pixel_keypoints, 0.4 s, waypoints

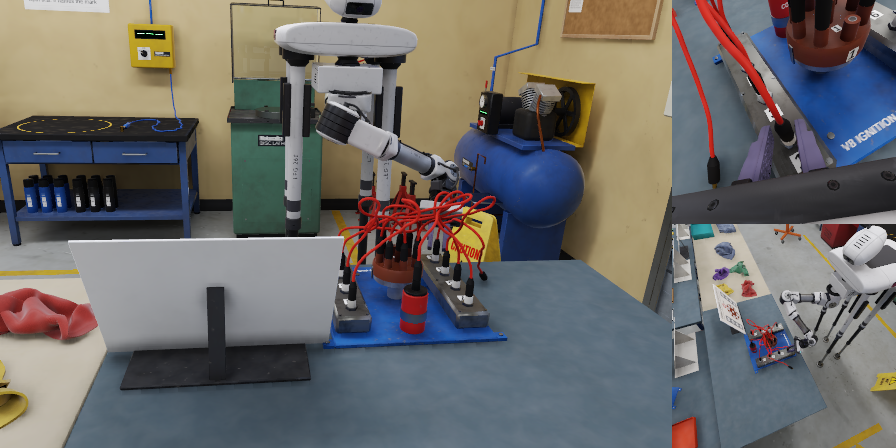R 262 55 1398, -18 87 -47, -98 -11 18, 26. Base. Camera 605, 4 -94 -33

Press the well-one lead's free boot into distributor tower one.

R609440503612502514595499515 B500500500
